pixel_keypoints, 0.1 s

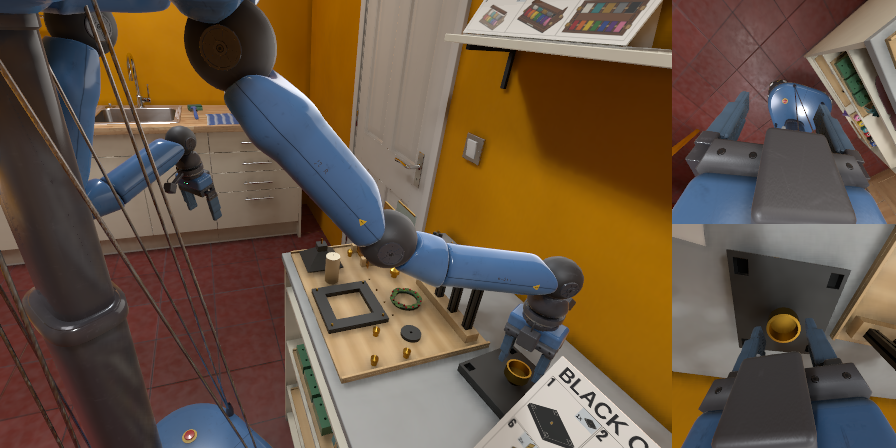R 382 290 763, -6 87 49, -68 -39 62, 58. L -391 -42 1094, 4 78 63, 85 30 -43, 94. Base. Camera 671, 6 -87 -48

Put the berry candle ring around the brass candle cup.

R696622497698704500659672495 L357426500 B500500500
